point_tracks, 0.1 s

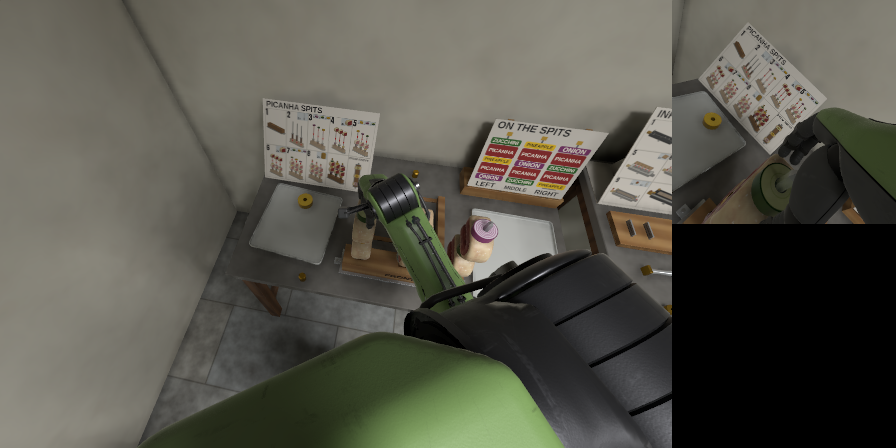R 75 -36 709, 2 49 87, -7 -87 49, 69, tips 15 5 124, 24 88 125, 6 88 125, -10 40 66. Base. Camera 953, 0 -50 -87
0: (370.4, 176.8, 0.605)
1: (368.5, 224.0, 0.688)
2: (363.9, 193.0, 0.731)
3: (0.015, 0.005, 0.124)
4: (0.024, 0.088, 0.125)
5: (0.006, 0.088, 0.125)
6: (-0.010, 0.040, 0.066)
base: (0.000, 0.000, 0.000)

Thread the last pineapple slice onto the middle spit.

0: (371.3, 170.1, 0.587)
1: (368.7, 219.3, 0.670)
2: (364.9, 187.9, 0.714)
4: (0.024, 0.089, 0.125)
